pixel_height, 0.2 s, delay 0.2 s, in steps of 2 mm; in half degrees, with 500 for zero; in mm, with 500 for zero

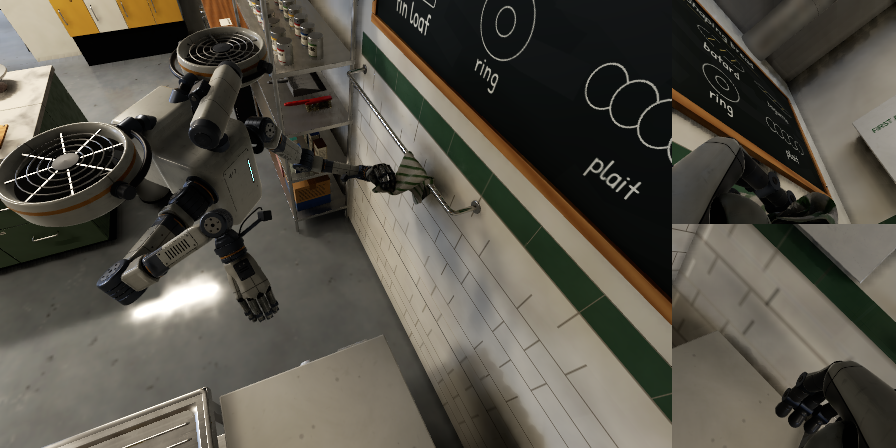R -168 759 341, 10 98 -15, 56 -18 -81, 47, tips 15 15 124, 21 78 125, 4 78 126, -13 78 122, -28 80 109. L 181 910 858, 36 -1 -93, -7 100 -4, 0, tips 17 -37 125, 22 -51 126, 8 -49 125, -12 -47 122, -28 -49 110. Camera 2082, 0 80 60, 100 0 0

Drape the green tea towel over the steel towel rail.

R265300662500500500501t500500500i500500500m500500500r500499500l500500500 L385187582501500496500t503461480i496523489m497510494r500499500l500500500
